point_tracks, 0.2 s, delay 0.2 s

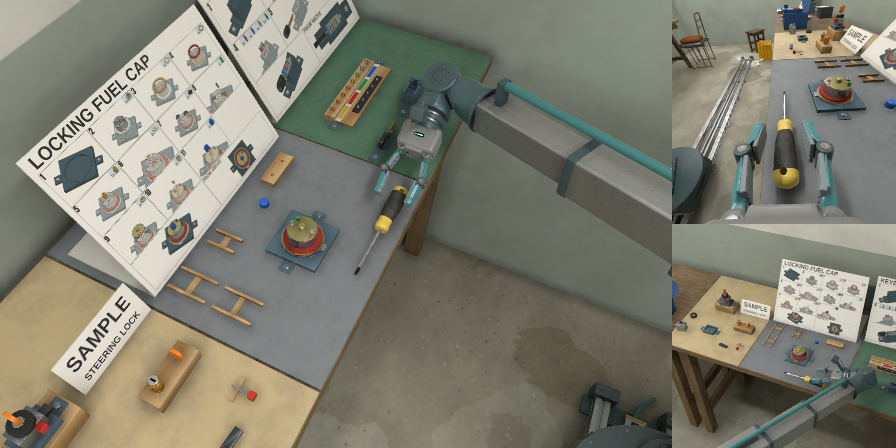R 107 -56 986, -43 89 -17, -89 -38 26, 46. Base. Camera 828, 1 -58 -81
0: (420.8, 134.6, 1.007)
1: (411.1, 198.3, 0.977)
2: (377.7, 185.2, 0.995)
base: (0.000, 0.000, 0.000)

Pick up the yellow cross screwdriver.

0: (419.4, 142.0, 1.023)
1: (409.8, 204.9, 0.993)
2: (377.0, 191.9, 1.011)
